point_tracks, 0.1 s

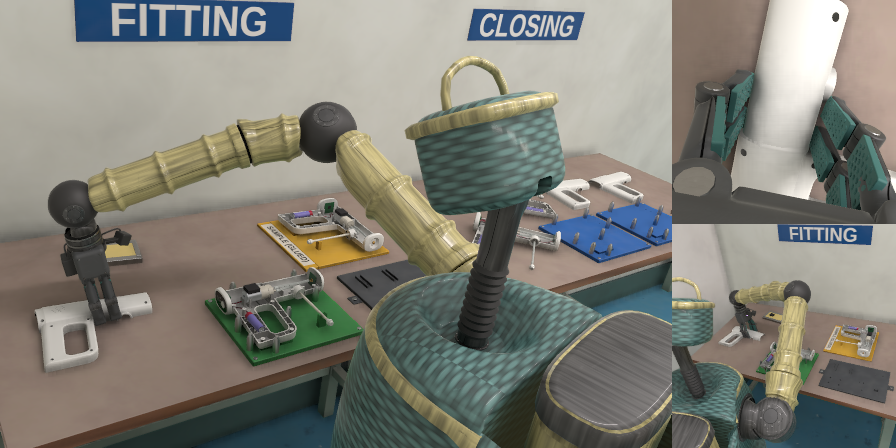R -462 160 1321, 5 85 52, 43 45 -78, 62. Camera 791, 12 -89 -44
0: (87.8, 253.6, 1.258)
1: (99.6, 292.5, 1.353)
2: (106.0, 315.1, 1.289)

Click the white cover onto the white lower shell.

0: (87.7, 249.1, 1.254)
1: (99.6, 289.2, 1.346)
2: (105.7, 310.0, 1.287)
